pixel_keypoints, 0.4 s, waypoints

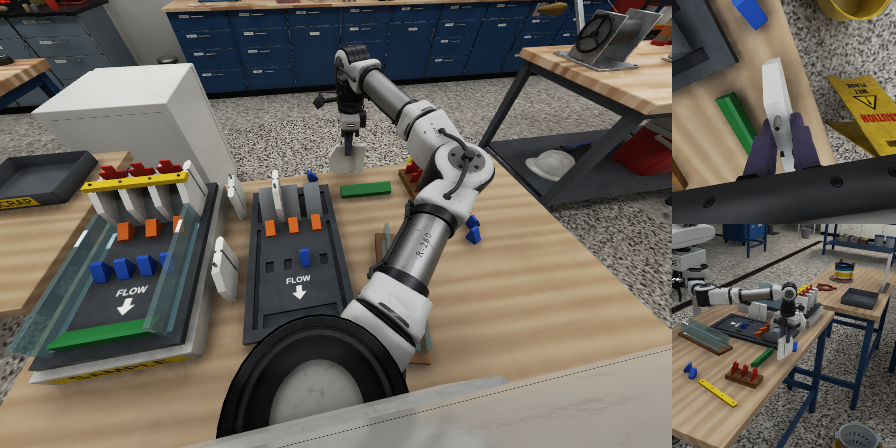R 37 -228 688, 0 62 78, -1 -78 62, 16. Base. Head -10 52. Camera 508, 0 -62 -78

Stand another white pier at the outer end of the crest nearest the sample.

R509276372508353396507348384 B500500500
